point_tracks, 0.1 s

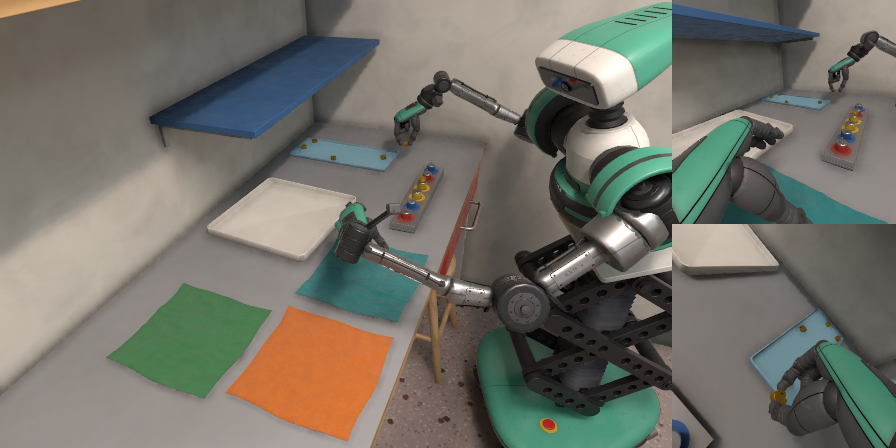R 230 -273 1576, 4 83 56, -99 -3 11, 6, tips 16 32 124, 16 61 125, 7 45 62, -10 43 56, -22 42 51. L 87 9 1129, 46 30 84, 44 74 -51, 96, tips 15 12 123, 21 -106 124, 4 -106 125, -12 -107 122, -28 -104 102. Base. Camera 760, -5 -83 -56
0: (406.0, 105.8, 1.509)
1: (408.3, 140.8, 1.575)
2: (400.5, 140.7, 1.577)
3: (0.016, 0.032, 0.124)
4: (0.016, 0.061, 0.125)
5: (0.007, 0.045, 0.062)
6: (-0.010, 0.043, 0.056)
7: (-0.022, 0.042, 0.051)
10: (349.7, 210.5, 1.029)
11: (383.5, 245.4, 1.100)
12: (360.1, 209.1, 1.158)
13: (0.015, 0.012, 0.123)
14: (0.021, -0.106, 0.124)
15: (0.004, -0.106, 0.125)
16: (-0.012, -0.107, 0.122)
17: (-0.028, -0.104, 0.102)
base: (0.000, 0.000, 0.000)

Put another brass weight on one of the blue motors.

0: (415.2, 107.7, 1.480)
1: (416.6, 143.1, 1.547)
2: (410.4, 143.5, 1.547)
3: (0.017, 0.046, 0.120)
4: (0.018, 0.048, 0.121)
6: (-0.010, 0.043, 0.055)
7: (-0.021, 0.041, 0.051)
10: (349.7, 210.5, 1.029)
11: (383.5, 245.5, 1.100)
12: (360.0, 209.1, 1.158)
